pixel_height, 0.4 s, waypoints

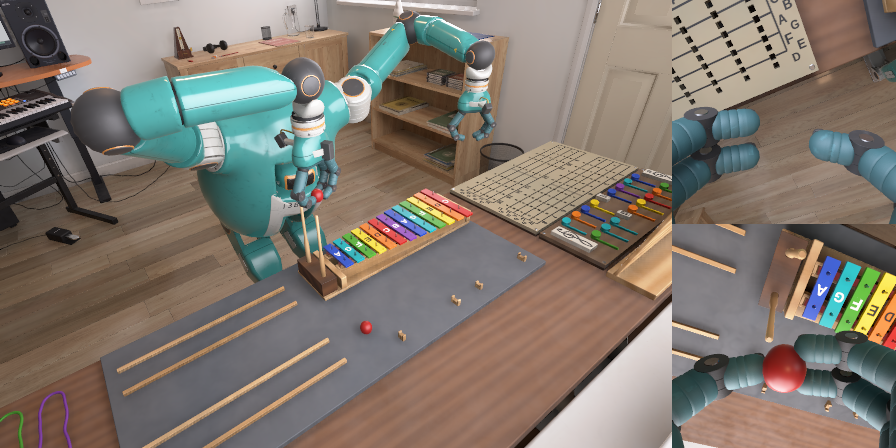R -66 409 678, 1 100 2, 53 -2 84, 14, tips 0 -18 128, 12 14 130, -12 13 130. L 357 490 1103, -1 100 0, -99 -1 -15, 28, tips 0 24 129, 12 -22 131, -12 -22 130. Base. Camera 662, -4 57 82, 100 7 0

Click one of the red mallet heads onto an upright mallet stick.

R298183271501488502486t500512494i500489495m500489495 L468139172500500500501t500499501i500501500m500500500 B500500500
